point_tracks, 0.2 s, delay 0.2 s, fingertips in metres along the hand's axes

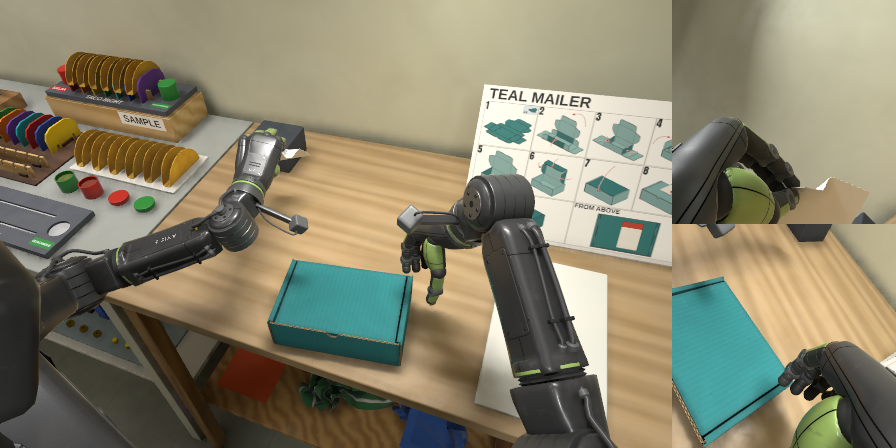R 132 88 739, -8 85 52, -27 -52 81, 62, tips 15 8 124, 21 85 125, 4 85 125, -12 86 121, -27 88 109. L -113 -143 919, 8 -27 96, -21 94 28, 0, tips 15 -43 123, 21 -52 125, 4 -51 124, -12 -48 120, -28 -50 109. Base. Camera 1580, -7 -72 -69
0: (433.9, 213.0, 0.677)
1: (431.0, 296.1, 0.706)
2: (408.9, 263.9, 0.772)
3 thumb: (0.015, 0.008, 0.124)
4 index: (0.021, 0.085, 0.125)
5 middle: (0.004, 0.085, 0.125)
6 ring: (-0.012, 0.086, 0.121)
7 little: (-0.027, 0.088, 0.109)
10: (262.8, 157.8, 0.804)
11: (276.1, 154.6, 0.922)
12: (277.9, 144.5, 0.916)
13 thumb: (0.015, -0.043, 0.123)
14 index: (0.021, -0.052, 0.125)
15 middle: (0.004, -0.051, 0.124)
16 ring: (-0.012, -0.048, 0.120)
17 little: (-0.028, -0.050, 0.109)
base: (0.000, 0.000, 0.000)

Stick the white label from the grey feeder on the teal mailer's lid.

0: (412.5, 210.0, 0.704)
1: (421.5, 291.1, 0.725)
2: (392.6, 265.3, 0.791)
10: (285.2, 186.2, 0.737)
11: (295.4, 178.4, 0.855)
12: (297.3, 167.6, 0.849)
13 thumb: (0.016, -0.052, 0.120)
14 index: (0.021, -0.046, 0.122)
15 middle: (0.004, -0.049, 0.123)
16 ring: (-0.012, -0.047, 0.121)
17 little: (-0.028, -0.051, 0.109)
